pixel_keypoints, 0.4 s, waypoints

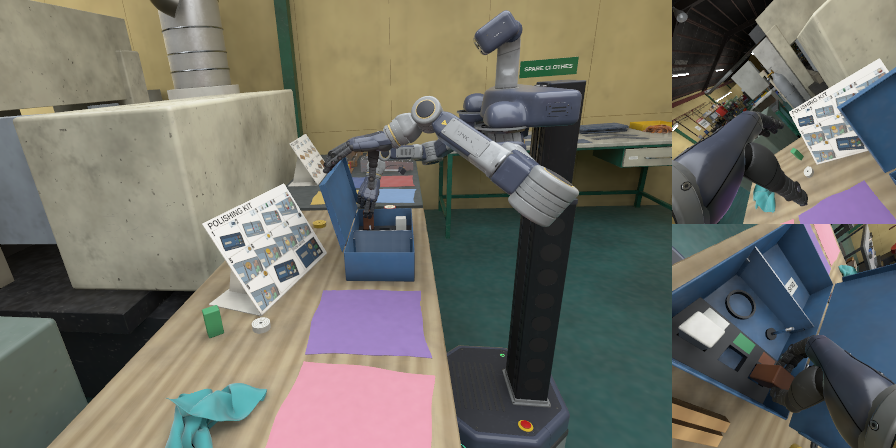R 128 -45 1518, -16 80 58, -21 55 -81, 26, tips 16 25 124, 24 66 125, 7 67 125, -10 43 56, -22 42 51. L 36 -120 968, -35 85 39, 92 39 -2, 96, tips 15 12 123, 21 -106 124, 4 -106 125, -13 -107 122, -28 -104 102. Base. Camera 603, -8 -93 -35

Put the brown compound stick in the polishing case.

R538449504532484500530490508t502517496i499490497m499494498r500500500l501499501 L531361500 B500500500
